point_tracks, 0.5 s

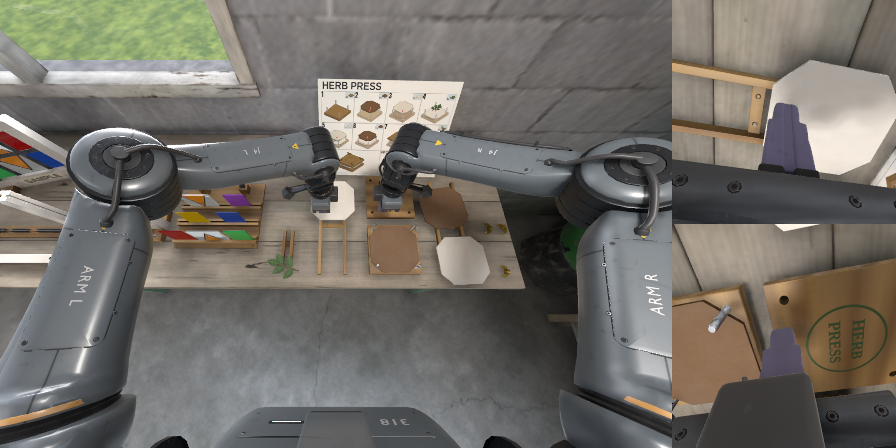R 150 -50 722, 0 37 93, -1 -93 37, 0. L -40 -47 720, 0 37 93, 0 -93 37, 0. Base. Head 0 69. Camera 724, 0 -36 -93
0: (391.1, 187.7, 0.610)
1: (382.6, 210.1, 0.718)
2: (382.0, 204.4, 0.725)
10: (319.8, 188.8, 0.609)
11: (322.3, 205.2, 0.724)
12: (322.2, 210.9, 0.717)
base: (0.000, 0.000, 0.000)
head: (0.000, 1.197)

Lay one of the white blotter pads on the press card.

0: (365.9, 170.8, 0.637)
1: (361.2, 194.7, 0.745)
2: (360.9, 189.3, 0.752)
10: (297.6, 171.7, 0.636)
11: (303.4, 190.1, 0.751)
12: (303.2, 195.4, 0.744)
head: (-0.003, 1.196)
